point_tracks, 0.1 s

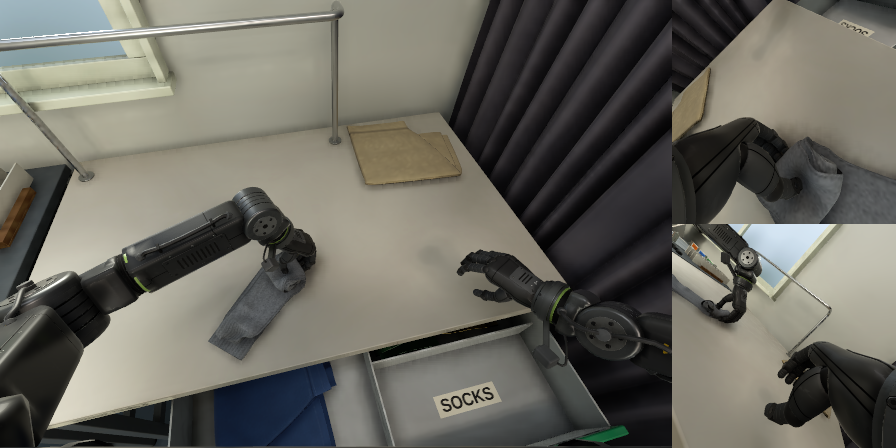R 250 106 568, -29 24 93, -55 -84 4, 34, tips 13 16 104, 17 63 106, 3 63 105, -10 63 102, -23 64 92. L -89 96 674, -26 67 70, -88 13 -46, 26, tips 12 -18 104, 18 -57 105, 3 -56 106, -11 -56 103, -23 -59 92. Base. Head 0 53. Camera 1392, 0 -60 -80
0: (526.9, 275.2, 0.457)
1: (478.6, 292.9, 0.567)
2: (462.0, 268.0, 0.569)
3: (0.013, 0.016, 0.104)
4: (0.017, 0.063, 0.106)
5: (0.003, 0.063, 0.105)
6: (-0.010, 0.063, 0.102)
7: (-0.023, 0.064, 0.092)
10: (305.1, 231.2, 0.590)
11: (284.5, 268.8, 0.664)
12: (304.3, 264.7, 0.685)
13: (0.012, -0.018, 0.104)
14: (0.018, -0.057, 0.105)
15: (0.003, -0.056, 0.106)
16: (-0.011, -0.056, 0.103)
17: (-0.023, -0.059, 0.092)
base: (0.000, 0.000, 0.000)
head: (-0.001, 0.921)

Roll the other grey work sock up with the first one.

0: (526.7, 275.1, 0.458)
1: (478.5, 292.7, 0.568)
2: (461.9, 268.0, 0.570)
3: (0.013, 0.016, 0.105)
5: (0.003, 0.063, 0.106)
10: (306.1, 231.7, 0.594)
11: (287.0, 268.6, 0.668)
12: (298.5, 266.6, 0.681)
13: (0.012, -0.021, 0.104)
14: (0.018, -0.052, 0.105)
15: (0.003, -0.050, 0.105)
16: (-0.011, -0.050, 0.103)
17: (-0.023, -0.053, 0.092)
